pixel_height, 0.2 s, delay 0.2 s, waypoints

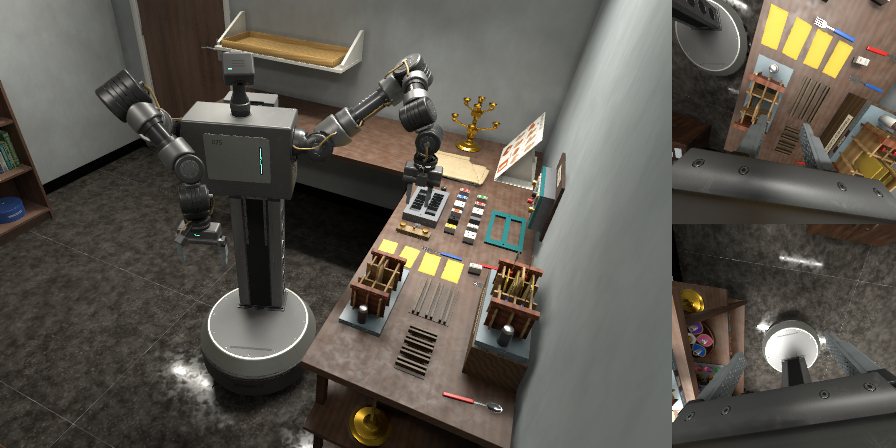R -336 831 946, 0 100 0, -100 0 5, 110. L 294 701 1115, 0 100 0, 97 0 -25, 46. Base. Camera 1063, 3 58 81, 100 -6 0

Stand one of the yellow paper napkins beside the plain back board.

R203257234500500500500 L416200362499500500500 B525500513
